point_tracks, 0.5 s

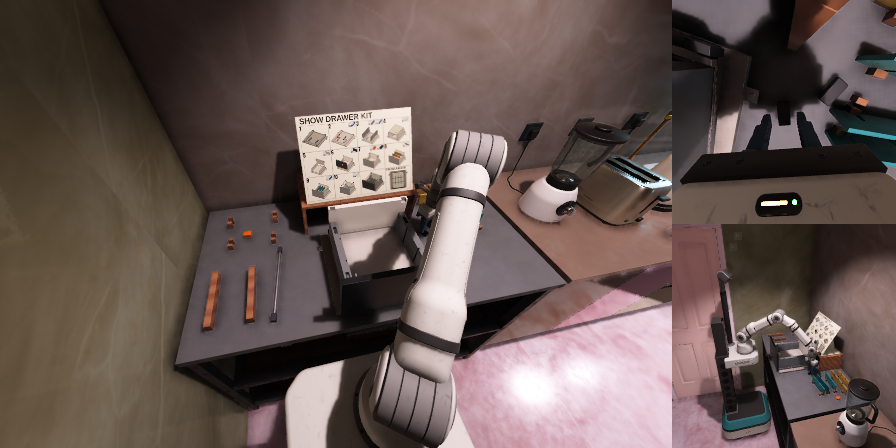R 351 11 961, -1 70 72, 82 -41 41, 36. Base. Camera 739, 0 -70 -71
0: (433.6, 202.7, 0.875)
1: (419.8, 228.9, 0.950)
2: (429.3, 223.0, 0.972)
base: (0.000, 0.000, 0.000)

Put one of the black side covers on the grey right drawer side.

0: (432.0, 206.8, 0.889)
1: (418.5, 232.4, 0.964)
2: (427.9, 226.4, 0.986)
